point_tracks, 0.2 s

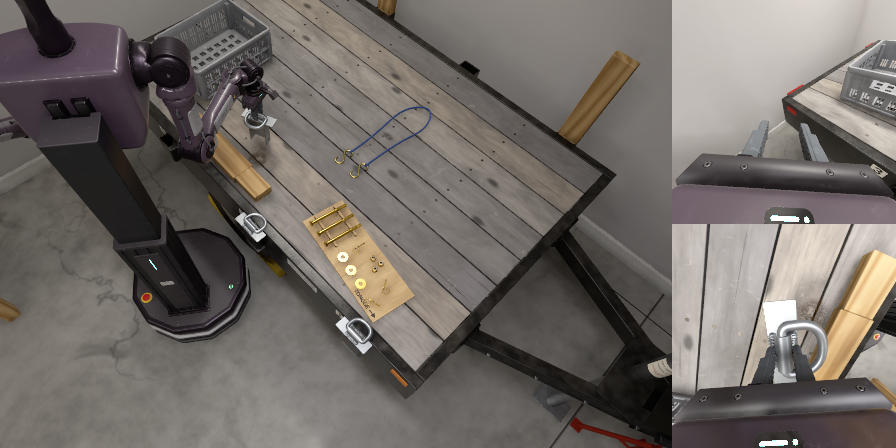R -298 -419 1739, -4 48 87, -40 79 -46, 24. L -991 -501 1650, -13 -60 79, 97 9 23, 44. Base. Camera 2246, 4 -48 -88
0: (253.2, 89.8, 1.634)
1: (259.5, 109.1, 1.749)
2: (253.9, 117.0, 1.729)
10: (49.0, 97.1, 1.555)
11: (70.8, 85.9, 1.657)
12: (51.3, 83.0, 1.642)
base: (0.000, 0.000, 0.000)

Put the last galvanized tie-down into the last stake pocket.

0: (252.6, 89.3, 1.629)
1: (257.6, 110.8, 1.739)
2: (255.1, 114.4, 1.730)
10: (48.7, 97.3, 1.554)
11: (70.5, 86.0, 1.657)
12: (51.0, 83.2, 1.642)
